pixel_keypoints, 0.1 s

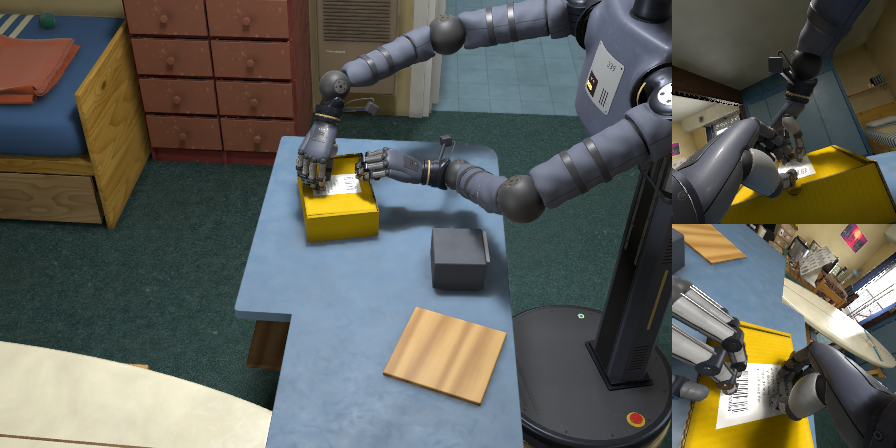R -28 -103 1940, 1 78 63, -39 58 -72, 24, tips 15 28 124, 20 67 125, 4 67 125, -13 67 122, -27 70 109. L 68 -126 1937, -81 26 52, 58 49 65, 23, tips 16 -26 124, 21 -64 125, 3 -64 126, -13 -65 122, -28 -67 109. Base. Camera 1236, -2 -77 -63

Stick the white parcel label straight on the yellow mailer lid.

R486378505491435504485447507t499502500i500500501m500502501r500500500l500500500 L569397501529426499522415502t500497501i500500500m500500500r500500500l500500500 B500500500
